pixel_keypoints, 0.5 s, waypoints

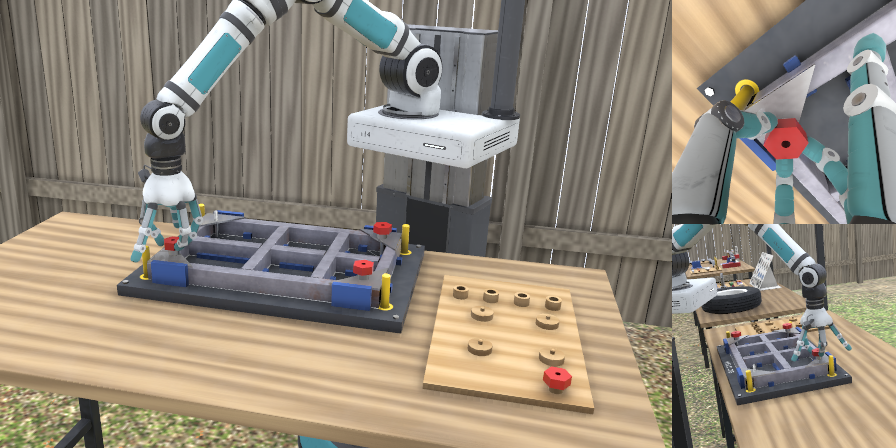R -336 35 1365, -1 93 36, 98 8 -18, 32, tips 0 -24 145, 95 -31 143, 15 20 146, -13 19 145, -97 -32 142. Base. Camera 597, 2 -94 -35

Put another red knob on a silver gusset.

R332442502336520510338530493t501529481i505498497m483475482r516479484l497499498 B500500500
